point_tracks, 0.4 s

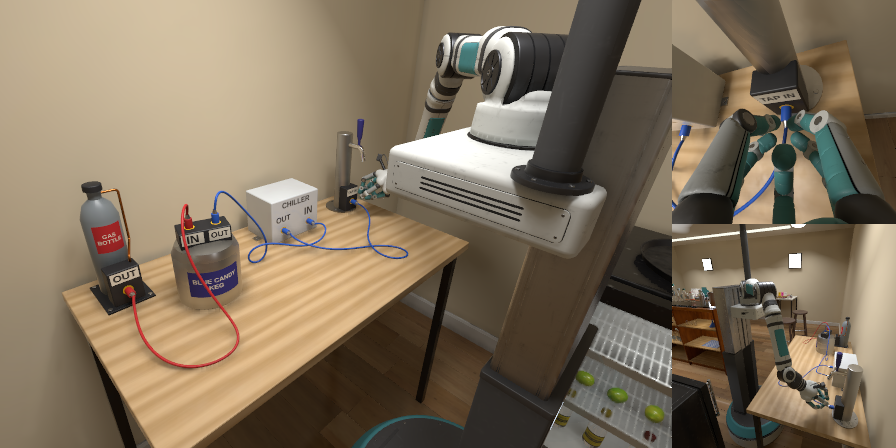R 110 -109 1397, -71 43 56, 63 74 23, 23, tips 0 -20 147, 19 -6 146, 10 13 146, 13 -17 93, -17 -5 144. Base. Camera 606, 5 -89 -45
0: (388.5, 178.6, 1.330)
1: (360.3, 190.1, 1.392)
2: (367.2, 198.6, 1.402)
3: (0.000, -0.020, 0.147)
4: (0.019, -0.006, 0.146)
5: (0.010, 0.013, 0.146)
6: (0.013, -0.017, 0.093)
7: (-0.017, -0.005, 0.144)
base: (0.000, 0.000, 0.000)

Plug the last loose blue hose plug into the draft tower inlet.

0: (399.5, 162.4, 1.242)
1: (368.9, 175.4, 1.304)
2: (376.1, 184.6, 1.314)
5: (0.010, 0.013, 0.147)
6: (0.012, -0.017, 0.094)
7: (-0.016, -0.005, 0.147)
